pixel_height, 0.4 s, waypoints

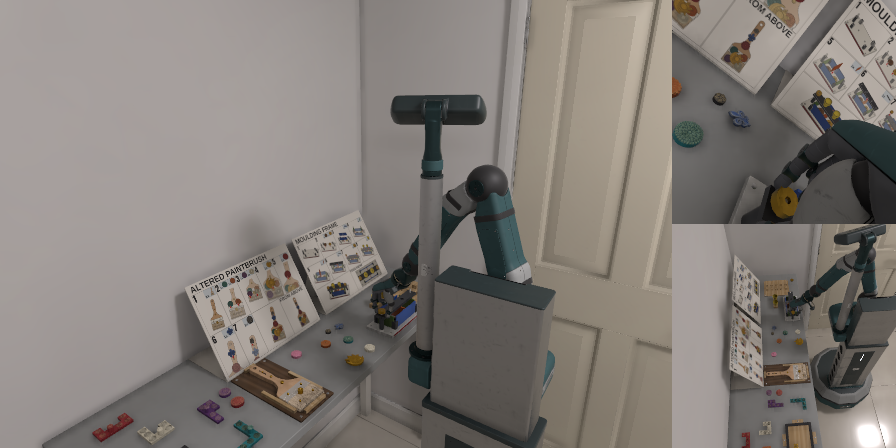R 131 784 1349, -1 100 1, -66 -1 76, 18, tips 16 26 124, 18 74 126, 6 43 74. Base. Camera 870, -1 33 94, 100 3 0

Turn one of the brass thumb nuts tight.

R384306084499507499497t500500500i497493498m500500500 B501500498
